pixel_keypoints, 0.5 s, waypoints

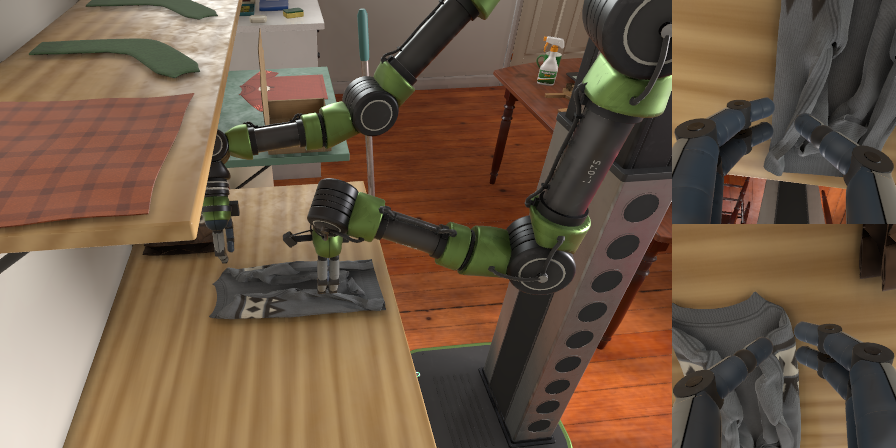R -250 62 1083, 0 79 61, -10 -61 79, 18, tips 0 -18 145, 12 17 147, -12 17 147. L -21 118 988, -4 83 55, -11 -55 83, 17, tips 0 17 146, 12 -16 147, -12 -16 147. Base. Camera 784, -1 -79 -61

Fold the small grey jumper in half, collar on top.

R380475502388550498390531504t500499500i500500500m500500500 L376538483386596489386612496t500501500i500500500m500499500 B500500500
